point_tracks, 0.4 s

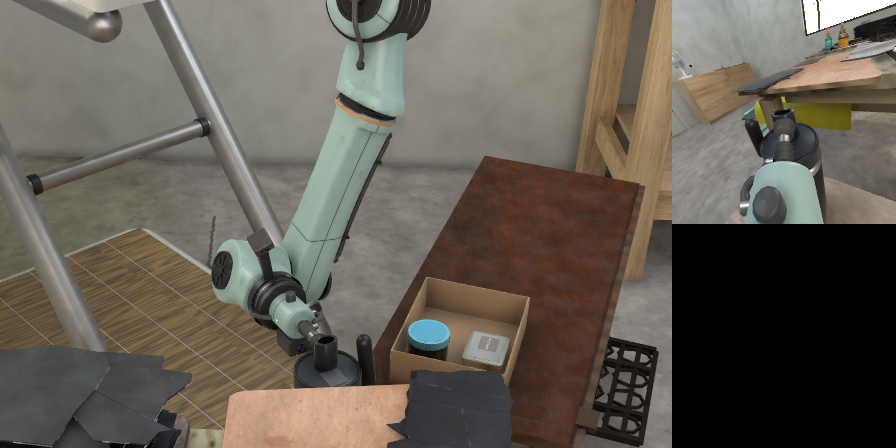R -14 134 1117, 48 36 -80, -88 22 -42, 0. Camera 909, 2 -86 -50
0: (274.9, 298.7, 1.213)
1: (330.0, 342.4, 1.122)
2: (313.9, 347.4, 1.113)

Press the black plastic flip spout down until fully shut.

0: (275.5, 286.1, 1.203)
1: (330.9, 344.1, 1.121)
2: (314.8, 349.1, 1.112)
